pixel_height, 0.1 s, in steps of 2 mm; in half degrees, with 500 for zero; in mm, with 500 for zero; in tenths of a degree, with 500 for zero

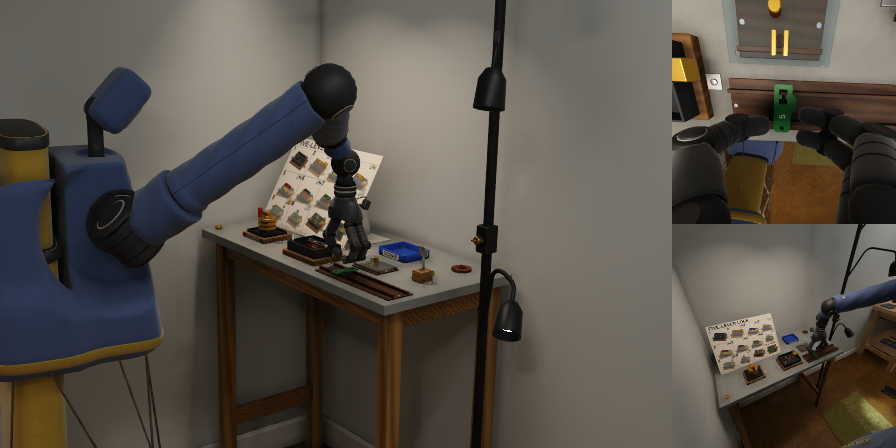R 33 750 2531, 0 100 1, 59 1 -81, 31, tips 0 -28 158, 15 26 160, -15 27 160. Base. Camera 1658, 0 25 97, 100 -1 0

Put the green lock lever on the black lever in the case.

R343261451500500500499t500500500i500500500m500500500 B500500500
